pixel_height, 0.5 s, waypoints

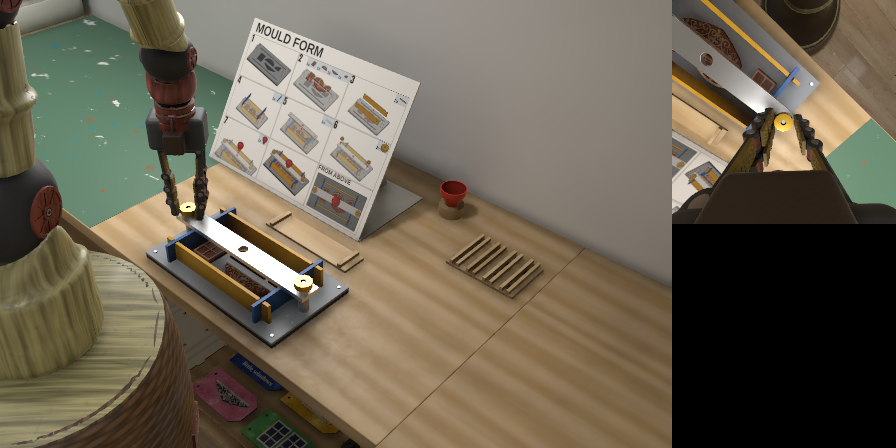R -252 755 1057, 0 100 0, -100 0 1, 32. Base. Camera 834, 1 60 80, 100 -1 0

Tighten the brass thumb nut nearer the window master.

R187203078500478500505 B500500500
